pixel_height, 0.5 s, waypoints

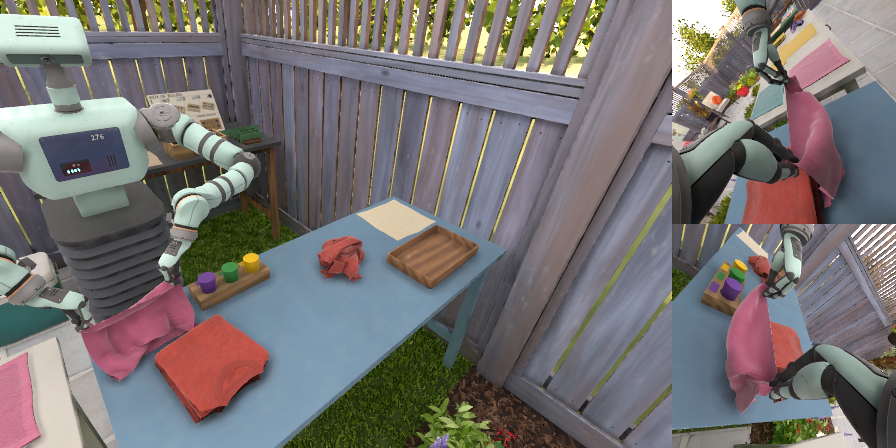R -542 605 508, 0 100 0, 99 0 12, 0, tips 13 35 106, 20 42 106, 2 40 105. L -396 605 658, 0 100 0, 31 0 95, 0, tips 13 -33 105, 20 -41 105, 5 -39 106. Base. Camera 775, 2 53 85, 100 -4 0

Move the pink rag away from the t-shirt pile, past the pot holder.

R085321056500500500500t503527489i495484492m502493496 L166284055500500500500t503476489i496513494m499508495 B500500500
